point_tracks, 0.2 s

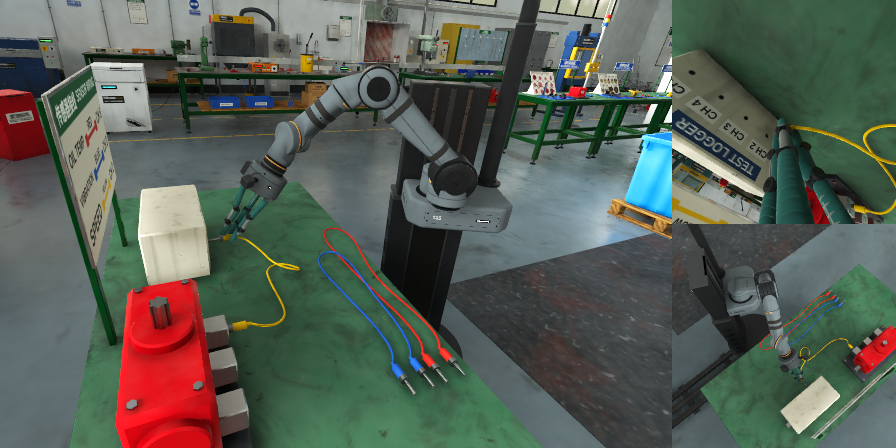R -276 23 965, -57 80 18, 72 39 57, 17. Base. Camera 539, 6 -89 -45
0: (253.8, 194.5, 0.943)
1: (222.9, 229.1, 0.954)
2: (235.6, 234.5, 0.975)
base: (0.000, 0.000, 0.000)

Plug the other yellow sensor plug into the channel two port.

0: (251.5, 194.3, 0.941)
1: (223.5, 230.3, 0.957)
2: (230.3, 233.2, 0.968)
